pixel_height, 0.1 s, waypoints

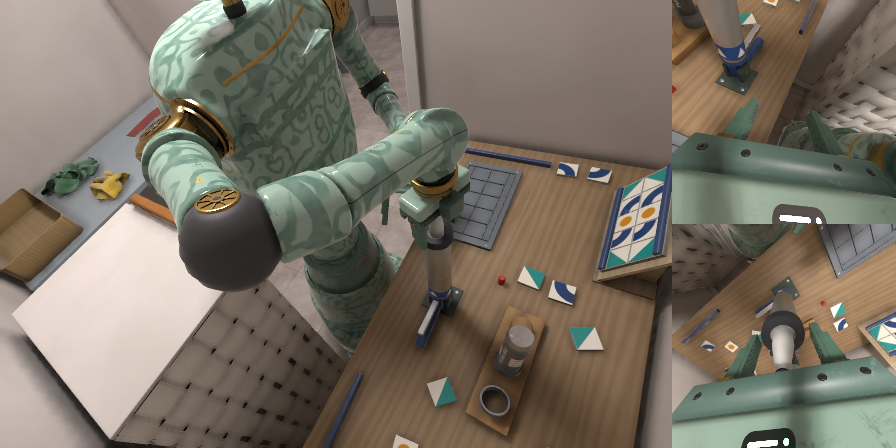R 45 519 358, 0 100 0, 80 0 60, 68. L -24 703 525, -25 65 -72, -95 0 33, 68. Base. Camera 843, -21 77 60, 96 27 0

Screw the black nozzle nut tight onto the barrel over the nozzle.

R436228324500493500481 L399221140500502500500 B500499500
